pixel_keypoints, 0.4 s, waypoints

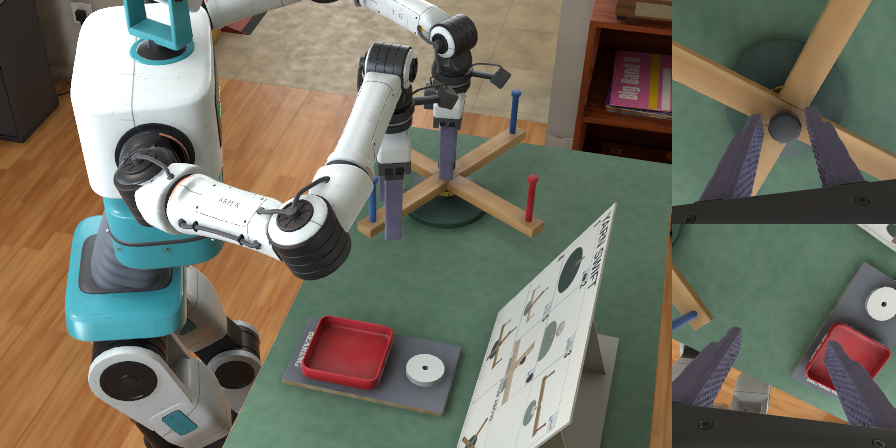R 83 -18 1589, 3 77 63, 6 63 -77, 85. L 201 -108 1859, 3 77 63, -18 63 -76, 43. Base. Camera 1183, -3 -77 -63

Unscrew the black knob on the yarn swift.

R553386500 L612325500595417507624401493 B500500500
